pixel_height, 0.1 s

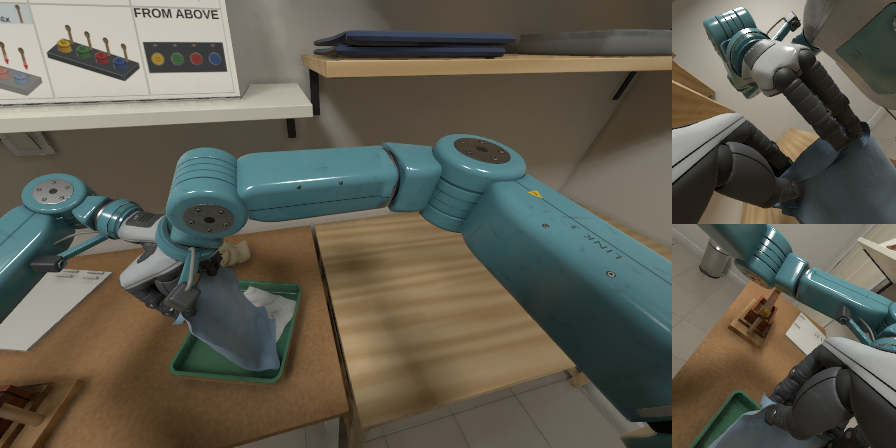R -231 306 185, -2 100 0, -100 -2 7, 0, tips 15 36 124, 20 48 125, 4 47 125. L -225 306 264, 48 87 -3, -87 49 6, 0, tips 16 -38 126, 21 -53 126, 5 -49 126. Base. Head -12 38. Camera 552, 0 62 79, 100 0 0

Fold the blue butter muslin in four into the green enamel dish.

R184299262500500501500t504529487i499482491m501490494 L211259262500500493500t503465483i498523489m500512493 B500500500 E499500
